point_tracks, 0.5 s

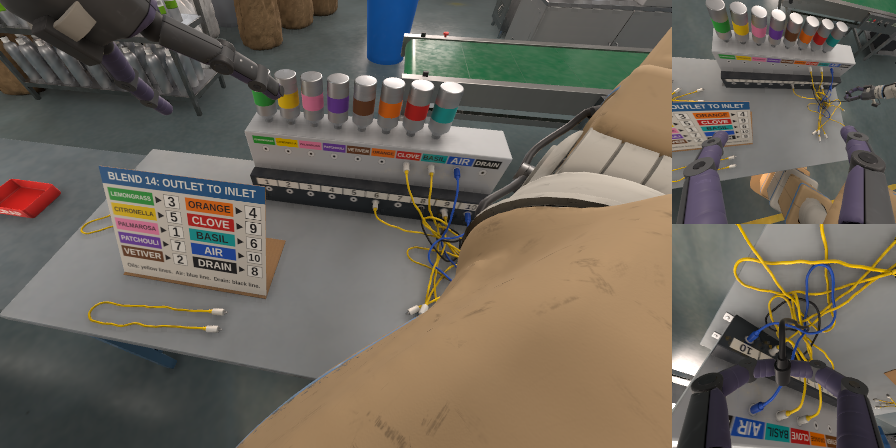R 372 -13 671, -20 28 94, -87 39 -30, 8, tips 0 -14 129, 0 11 128. L -135 -136 295, 33 12 94, 94 3 -33, 126, tips 0 75 146, 0 -74 147. Base. Head -45 52. Camera 704, 0 -61 -79
0: (530.4, 200.3, 0.559)
1: (491.5, 215.5, 0.675)
2: (483.6, 219.9, 0.667)
3: (0.000, -0.014, 0.129)
4: (0.000, 0.011, 0.128)
10: (72.5, -4.3, 0.182)
11: (268.1, 86.4, 0.270)
12: (159.6, 104.0, 0.319)
13: (0.000, 0.075, 0.146)
14: (0.000, -0.074, 0.147)
base: (0.000, 0.000, 0.000)
head: (-0.785, 0.909)

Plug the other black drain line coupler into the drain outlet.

0: (516.6, 187.1, 0.575)
1: (492.0, 202.6, 0.692)
2: (483.8, 202.0, 0.693)
3: (0.000, 0.003, 0.117)
4: (0.000, -0.014, 0.111)
10: (72.7, -4.2, 0.182)
11: (268.2, 86.3, 0.270)
12: (159.8, 103.9, 0.319)
